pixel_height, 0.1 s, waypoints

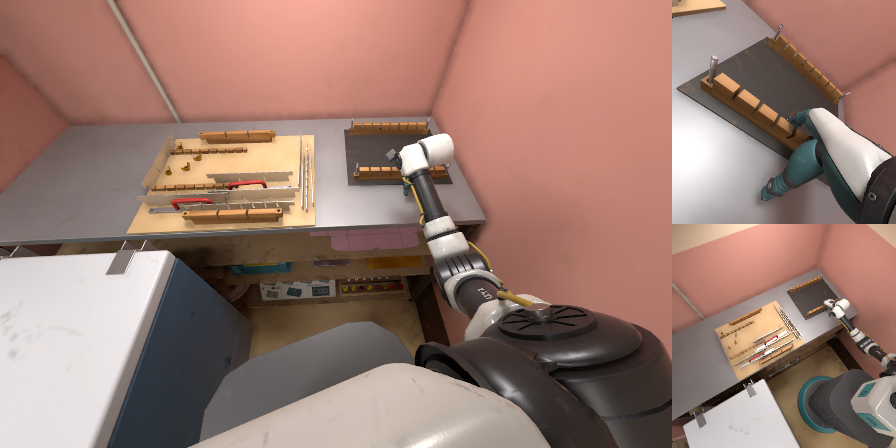R 229 572 594, 0 100 0, -4 0 100, 96, tips 15 -12 123, 24 106 124, 7 106 125, -10 40 66, -22 39 60. Base. Head -19 53. Camera 609, 1 81 58, 100 -1 0

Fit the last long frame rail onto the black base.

R402181035t500500500i500500500m500500500r500500500l501500499 B500500500
